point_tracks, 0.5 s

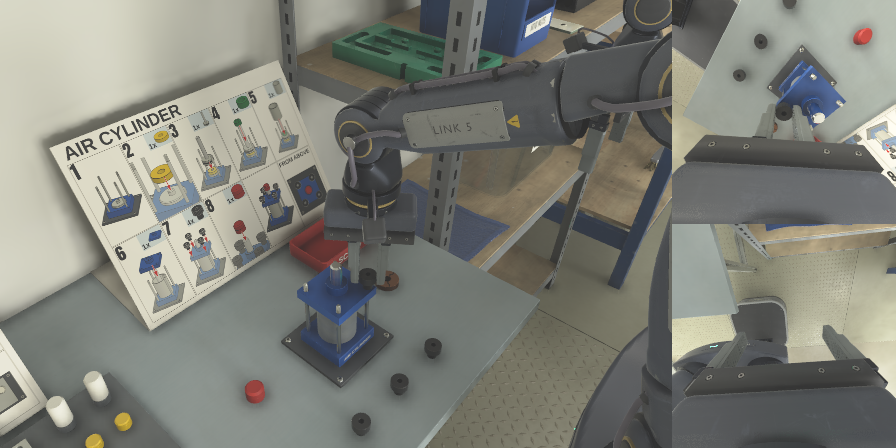R 415 -118 851, 1 78 62, 67 -47 58, 110. L 43 66 739, 1 78 63, -99 -6 9, 23. Base. Camera 650, -1 -78 -62
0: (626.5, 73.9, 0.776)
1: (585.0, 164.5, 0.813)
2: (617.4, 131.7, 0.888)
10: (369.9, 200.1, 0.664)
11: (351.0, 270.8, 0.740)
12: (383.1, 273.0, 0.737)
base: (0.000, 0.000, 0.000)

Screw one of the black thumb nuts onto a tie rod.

0: (626.6, 73.9, 0.776)
1: (585.0, 164.5, 0.813)
2: (617.4, 131.7, 0.888)
10: (369.4, 200.6, 0.664)
11: (363.5, 267.5, 0.746)
12: (370.1, 277.1, 0.732)
